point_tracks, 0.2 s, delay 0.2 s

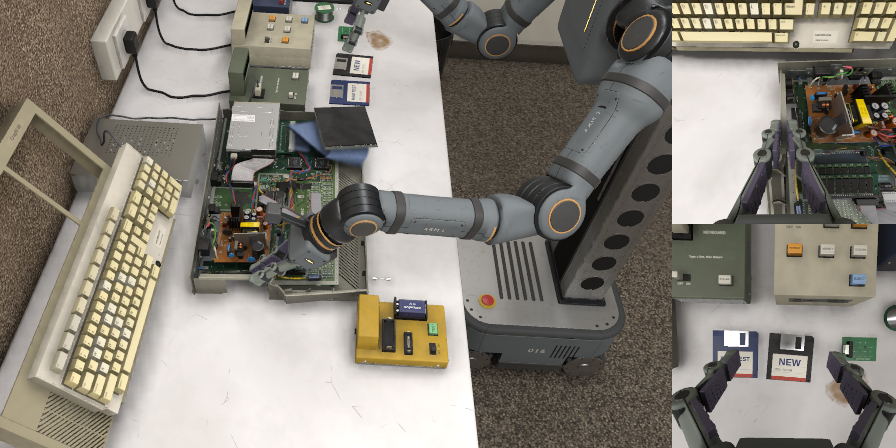R 27 -444 1489, -38 59 71, 5 -75 65, 106. L -128 82 1065, -72 45 53, 0 -76 65, 8. Camera 926, 4 -65 -76
0: (367.5, -7.2, 1.404)
1: (345.3, 51.2, 1.448)
2: (347.1, 21.5, 1.530)
10: (309.1, 240.4, 1.002)
11: (260.3, 264.6, 1.074)
12: (259.1, 277.9, 1.056)

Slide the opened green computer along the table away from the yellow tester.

0: (368.0, -7.5, 1.403)
1: (345.8, 50.9, 1.447)
2: (347.6, 21.3, 1.530)
10: (309.3, 240.7, 1.002)
11: (260.8, 262.1, 1.078)
12: (259.0, 281.1, 1.052)
